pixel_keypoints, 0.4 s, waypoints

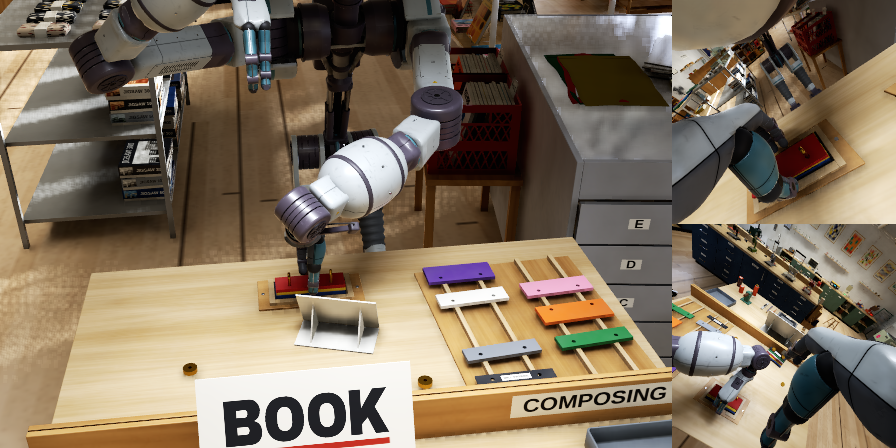R -152 -301 1571, 2 86 50, 16 49 -85, 119, tips 21 -14 152, 30 130 154, 6 130 155. L -53 113 1749, 1 86 51, 11 50 -86, 57, tips 22 -19 153, 30 -96 155, 6 -97 154. Base. Camera 1022, -2 -86 -50

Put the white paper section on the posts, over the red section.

L473501498476588496473556499t500501500i500499500m500499500 B500500500
